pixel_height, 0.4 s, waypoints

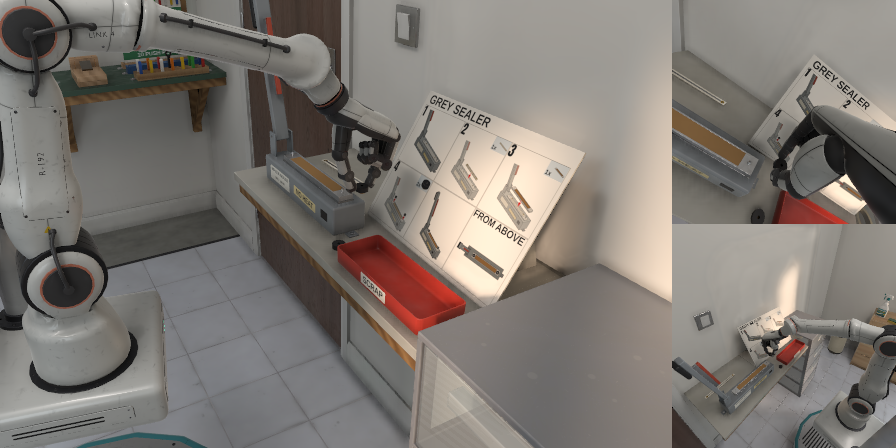R 51 467 1071, 0 100 3, 88 -1 48, 10, tips 22 43 176, 22 86 178, 9 64 89, -14 61 80, -32 60 72. Base. Camera 592, 0 47 88, 100 0 0

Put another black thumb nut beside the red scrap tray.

R370211067498502499490t501509498i501491497m500500500r500500500l501500500 B500500500
